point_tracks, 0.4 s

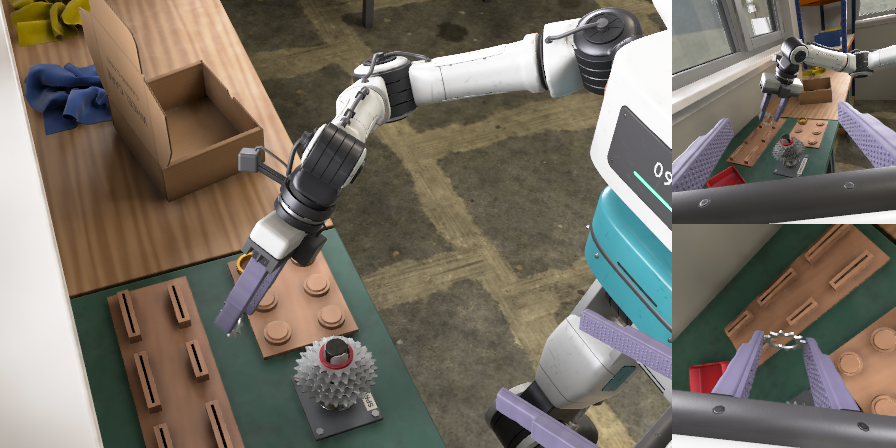R -126 113 1219, -48 74 47, 38 -30 87, 49. L 212 136 930, -71 -41 58, 70 -49 52, 128. Camera 1099, 0 -69 -73
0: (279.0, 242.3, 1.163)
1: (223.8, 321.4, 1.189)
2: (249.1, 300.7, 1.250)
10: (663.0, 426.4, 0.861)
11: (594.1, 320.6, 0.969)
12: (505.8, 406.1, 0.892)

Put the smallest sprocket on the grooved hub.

0: (293.6, 229.3, 1.153)
1: (242.1, 311.2, 1.180)
2: (281.4, 308.2, 1.221)
